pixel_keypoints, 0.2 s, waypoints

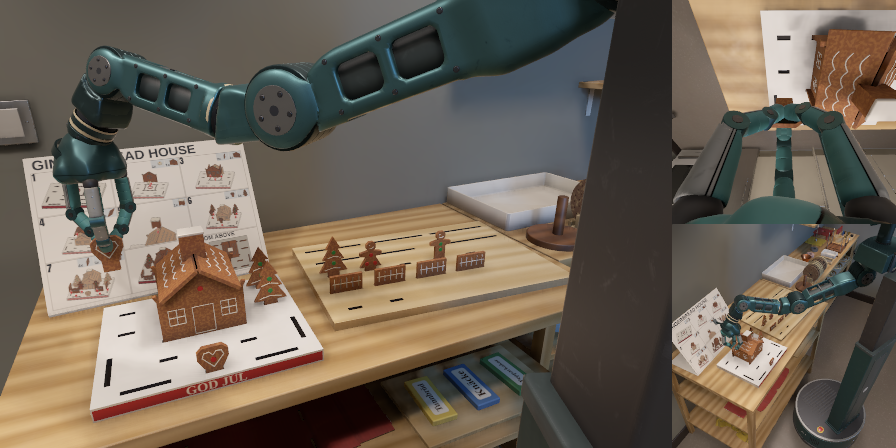R -346 23 689, 5 95 29, 99 0 -15, 3, tips 0 -7 152, 6 4 152, -13 7 153. Base. Camera 448, -2 -93 -36

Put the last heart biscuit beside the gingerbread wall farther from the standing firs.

R255405501266523501277523502t500510495i488493492m516490490 B500500500
